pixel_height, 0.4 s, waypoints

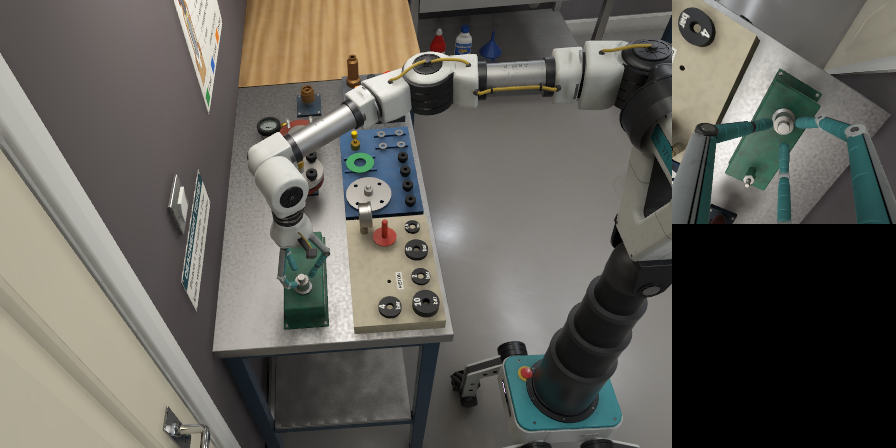R -146 1036 699, 0 100 0, -100 0 -5, 35, tips 0 -24 199, 22 13 200, -20 12 199. Base. Camera 1145, -5 78 63, 100 6 0

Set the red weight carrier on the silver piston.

R320251149500511500500t500500500i500500500m500500500 B500500500
